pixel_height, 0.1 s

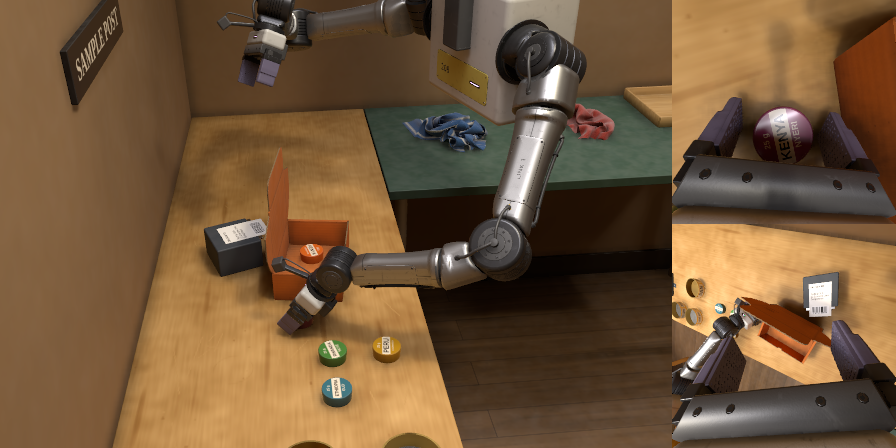R -189 537 1522, -29 84 -46, -50 28 82, 94. L -109 963 1235, -54 81 23, 40 0 92, 83. Base. Camera 985, -1 51 86, 100 2 0

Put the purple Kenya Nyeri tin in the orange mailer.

R255078447 L295312021500500500466 B500500500
